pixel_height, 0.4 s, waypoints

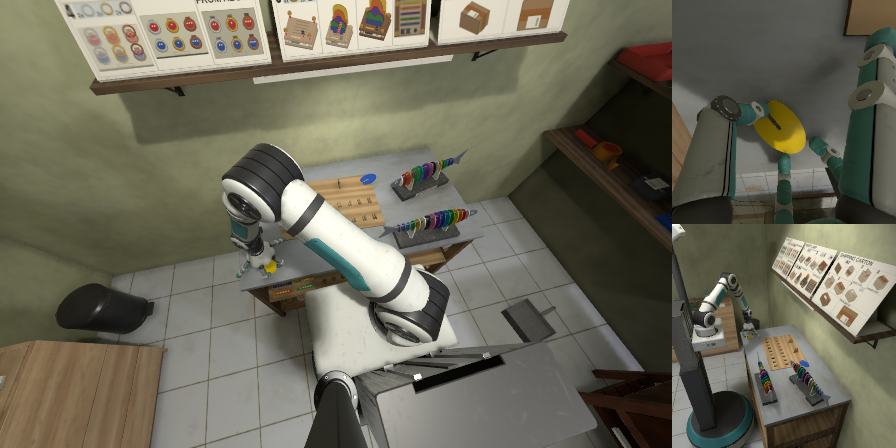R -278 881 333, 3 100 0, 70 -2 -71, 67, tips 0 -41 147, 112 -36 130, 25 33 147, -24 34 147, -113 -37 129. Base. Head -14 59. Camera 896, 0 86 51, 100 0 0

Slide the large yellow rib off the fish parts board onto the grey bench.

R271269013499530500499t500501499i502499498m500501500r500500500l500500500 B500500500
